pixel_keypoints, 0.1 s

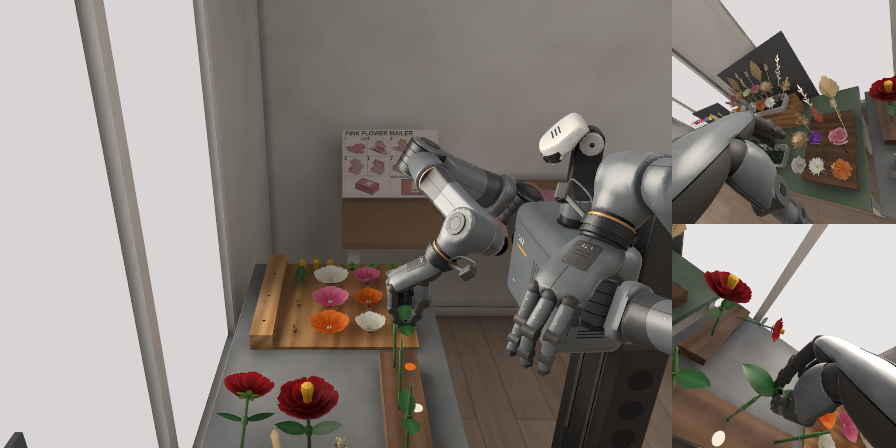R 138 188 1107, 1 90 43, -99 -4 10, 0, tips 17 35 124, 24 58 125, 6 45 63, -14 43 56. L 276 144 727, 0 91 42, 80 -25 55, 96, tips 17 13 122, 29 -106 123, 6 -107 125, -18 -107 121. Base. Camera 910, -1 -91 -42

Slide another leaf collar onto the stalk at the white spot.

R572574496572652496565653496t503510497i499490496m500500500r500500500 L725541500 B500500500
